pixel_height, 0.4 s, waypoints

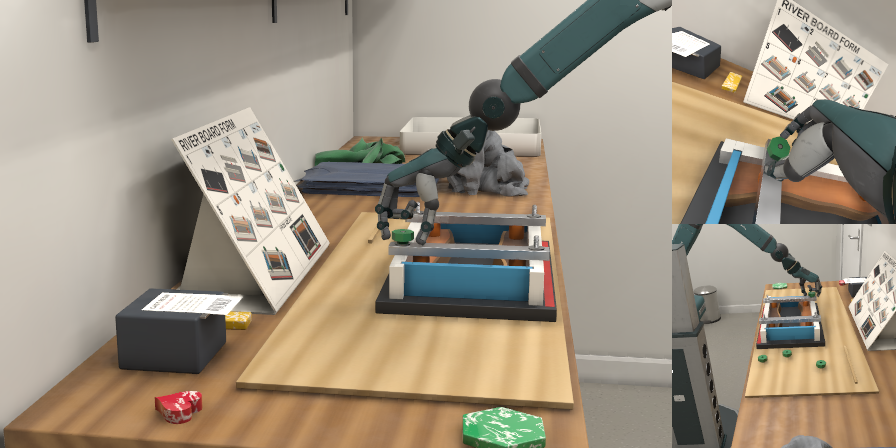R 99 351 1428, -14 97 -21, -87 -2 49, 27, tips 15 18 124, 15 76 125, 6 43 74. Base. Camera 462, 0 23 97, 100 1 0

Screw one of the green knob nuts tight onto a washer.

R402232112532455489499t499500499i500500500m500500500 B500500500
